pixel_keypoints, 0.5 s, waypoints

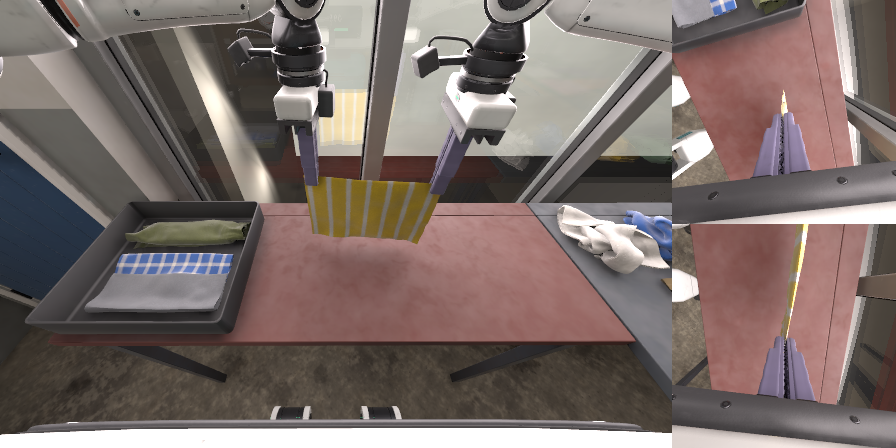R 191 -72 420, 0 66 75, 11 -75 66, 3. L -47 -91 437, 0 66 75, 11 -75 65, 2. Base. Head 0 49. Camera 1281, 0 -66 -75

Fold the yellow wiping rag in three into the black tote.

R626313423597426444596418436 L455301434466404444464411451 B500500500
